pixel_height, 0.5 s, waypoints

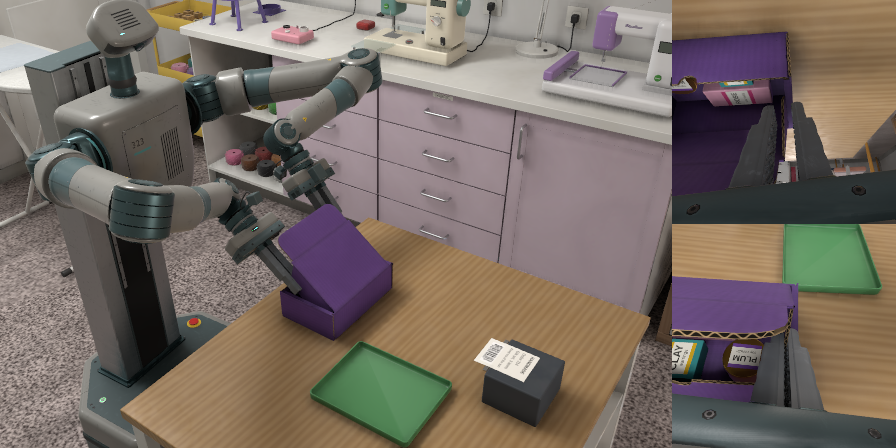R -112 901 1179, 64 59 -49, -64 7 -76, 2. L -16 874 1361, 52 75 -42, 57 7 82, 17. Base. Camera 993, -2 53 85, 100 3 0

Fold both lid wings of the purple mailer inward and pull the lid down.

R296285092500500500498 L356212138489541524520 B500500500
